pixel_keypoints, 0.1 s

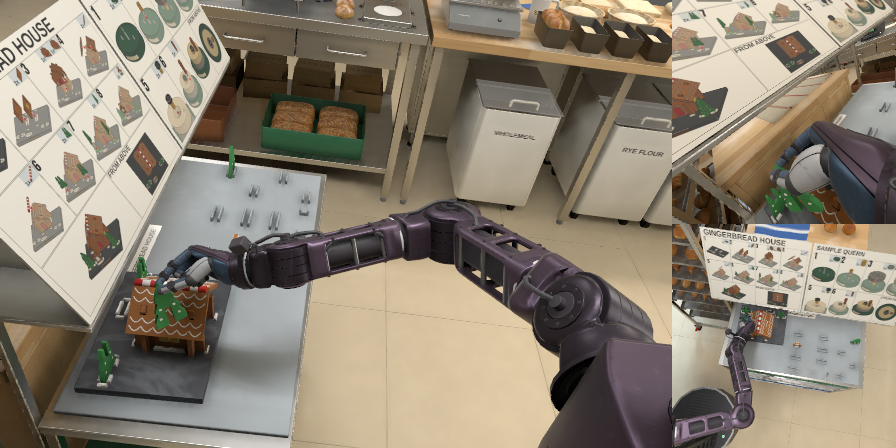R -263 94 856, -82 55 -16, -49 -53 69, 0, tips 14 32 104, 14 47 105, 6 38 52, -8 36 47, -18 35 43. Base. Camera 855, 11 -77 -63

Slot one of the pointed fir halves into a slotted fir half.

R374547477302602487301589489t502511496i501491497m500500500r500500500l500500500 B500500500
